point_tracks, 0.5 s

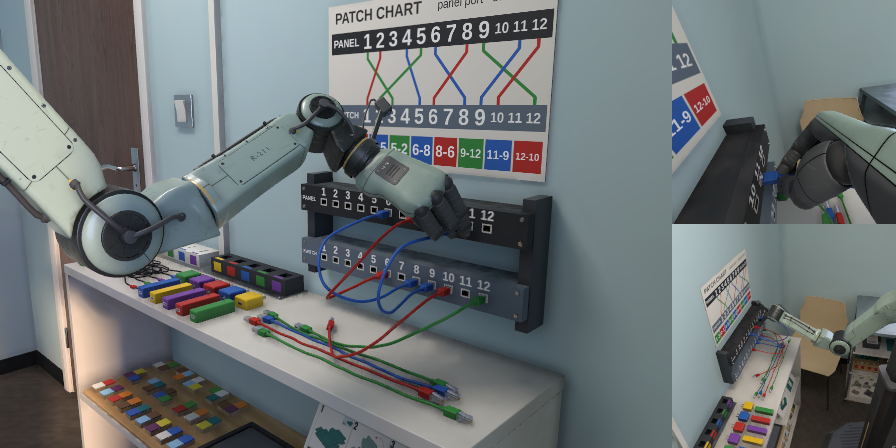R 181 6 874, 60 65 47, 48 18 -86, 0, tips 13 52 146, 22 67 149, 8 54 76, -14 52 67. Base. Camera 411, 0 -98 -20
0: (412.1, 172.2, 0.818)
1: (450.4, 225.5, 0.883)
2: (459.1, 228.1, 0.866)
3: (0.013, 0.052, 0.146)
4: (0.022, 0.067, 0.149)
5: (0.008, 0.054, 0.076)
6: (-0.014, 0.052, 0.067)
base: (0.000, 0.000, 0.000)

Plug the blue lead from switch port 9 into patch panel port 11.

0: (407.3, 165.9, 0.810)
1: (442.9, 218.7, 0.883)
2: (457.6, 222.8, 0.854)
3: (0.020, 0.032, 0.149)
4: (0.020, 0.080, 0.150)
5: (0.008, 0.053, 0.085)
6: (-0.014, 0.049, 0.078)
base: (0.000, 0.000, 0.002)
